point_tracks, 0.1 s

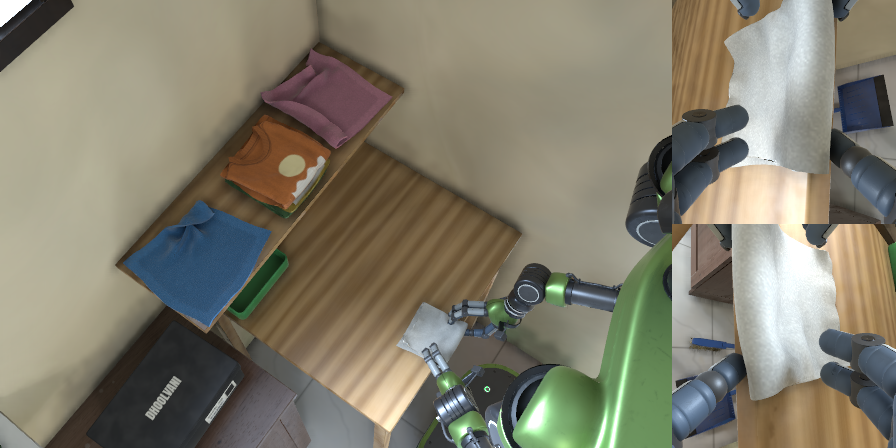R 311 253 1723, -81 30 49, -55 -66 -50, 45, tips 0 -31 145, 12 30 147, -12 31 146. L 250 329 1691, -20 -48 85, 55 66 51, 45, tips 0 32 146, 12 -30 147, -12 -30 147. Base. Camera 2493, -4 -44 -90
0: (503.5, 312.2, 1.664)
1: (464.6, 331.2, 1.739)
2: (452.7, 316.0, 1.707)
3: (0.000, -0.031, 0.145)
4: (0.012, 0.030, 0.147)
5: (-0.012, 0.031, 0.146)
10: (453.5, 390.4, 1.589)
11: (442.5, 364.0, 1.707)
12: (430.1, 349.3, 1.674)
13: (0.000, 0.032, 0.146)
14: (0.012, -0.030, 0.147)
15: (-0.012, -0.030, 0.147)
base: (0.000, 0.000, 0.000)

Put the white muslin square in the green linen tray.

0: (503.4, 310.7, 1.656)
1: (464.3, 329.8, 1.731)
2: (452.4, 314.6, 1.699)
3: (0.000, -0.032, 0.145)
10: (453.2, 388.9, 1.579)
11: (442.2, 362.4, 1.698)
12: (429.7, 347.6, 1.665)
14: (0.012, -0.031, 0.147)
